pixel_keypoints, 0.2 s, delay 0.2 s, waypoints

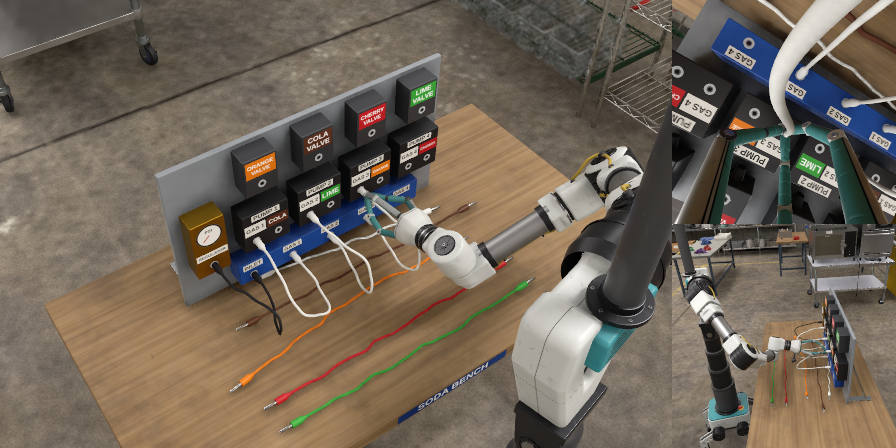R 78 -59 1872, -54 -42 73, -83 42 -38, 3, tips 0 -8 199, 7 4 199, -5 5 199. Base. Camera 1492, -1 -69 -73

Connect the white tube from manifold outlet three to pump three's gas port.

R568494495548454500525471491t500480500i518510500m482508501 B500500500
